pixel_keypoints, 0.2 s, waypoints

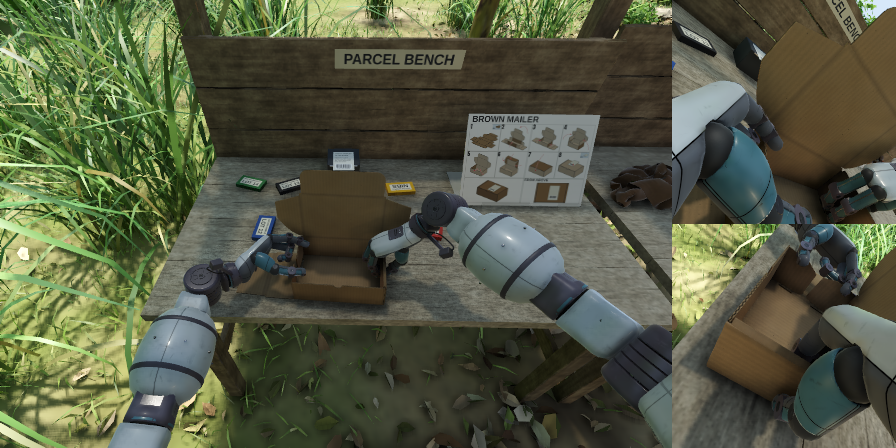R 134 130 900, 0 70 71, -100 -7 7, 4, tips 22 51 149, 29 75 154, 6 76 154. L -94 89 872, 98 16 10, -5 72 -69, 49, tips 23 -11 153, 22 -105 154, 9 -54 93. Base. Head 0 46. Camera 766, 0 -70 -72

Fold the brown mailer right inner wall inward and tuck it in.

R552525503549568503544568502t502520491i500480492m500491496 L421544511464571507467537513t486502498i496497499m500500500 B500500500 E499500
